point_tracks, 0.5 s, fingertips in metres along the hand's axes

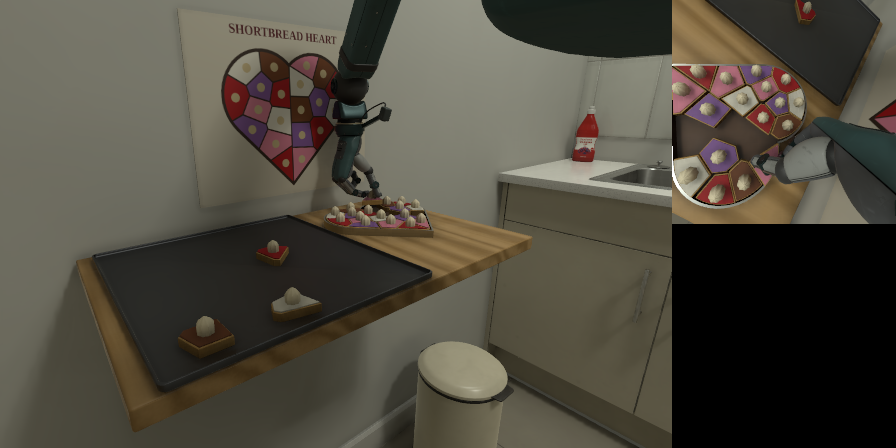R 67 -68 877, 52 67 53, -68 70 -21, 0, tips 47 36 122, 20 43 118, 5 40 64. Base. Camera 234, -1 -96 -30
0: (337.1, 153.3, 0.814)
1: (367.3, 190.3, 0.879)
2: (361.5, 196.3, 0.875)
3 thumb: (0.047, 0.036, 0.122)
4 index: (0.020, 0.043, 0.118)
5 middle: (0.005, 0.040, 0.064)
base: (0.000, 0.000, 0.000)

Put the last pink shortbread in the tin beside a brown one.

0: (336.7, 161.3, 0.821)
1: (366.6, 197.4, 0.887)
2: (360.8, 203.3, 0.883)
3 thumb: (0.045, 0.037, 0.122)
